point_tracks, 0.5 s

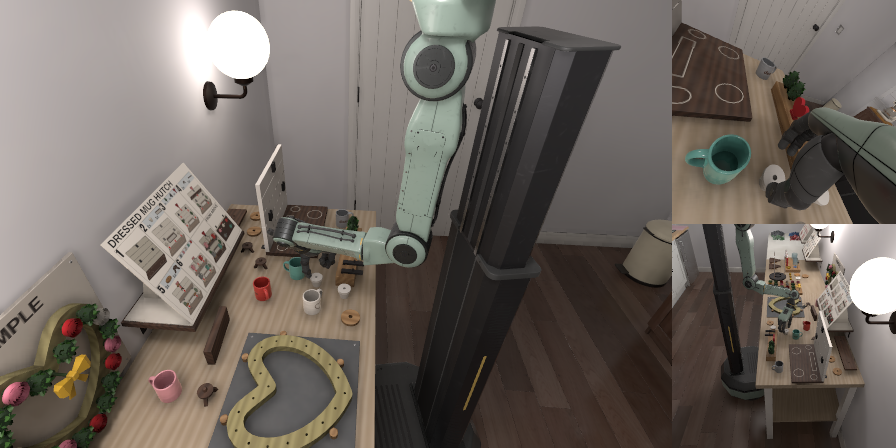R -64 150 1220, 0 81 58, 70 -42 58, 57, tips 20 18 148, 31 94 149, 8 94 150, -13 48 79. Base. Camera 896, -1 -81 -58
0: (315.2, 239.5, 1.150)
1: (307.9, 272.7, 1.198)
2: (324.5, 261.7, 1.242)
3: (0.020, 0.018, 0.148)
4: (0.031, 0.094, 0.149)
5: (0.008, 0.094, 0.150)
6: (-0.013, 0.048, 0.079)
base: (0.000, 0.000, 0.000)

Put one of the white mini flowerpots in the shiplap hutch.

0: (314.2, 240.3, 1.142)
1: (307.0, 273.7, 1.190)
2: (323.8, 262.7, 1.234)
3: (0.020, 0.019, 0.149)
6: (-0.014, 0.048, 0.079)
